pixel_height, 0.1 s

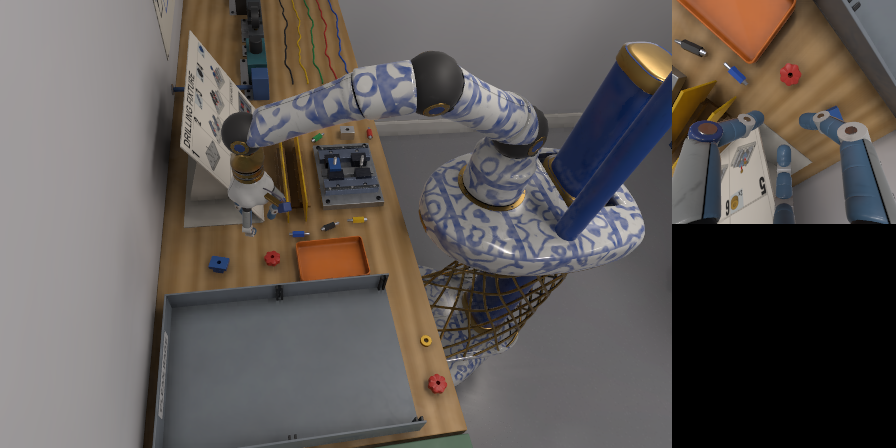R -116 800 616, 2 100 3, -92 3 -39, 45, tips 0 -34 146, 25 14 146, -25 14 145. Base. Camera 910, 6 79 61, 100 -7 0

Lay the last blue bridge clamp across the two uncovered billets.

R238236086498531502503t500501500i503502501m497502501 B500500500
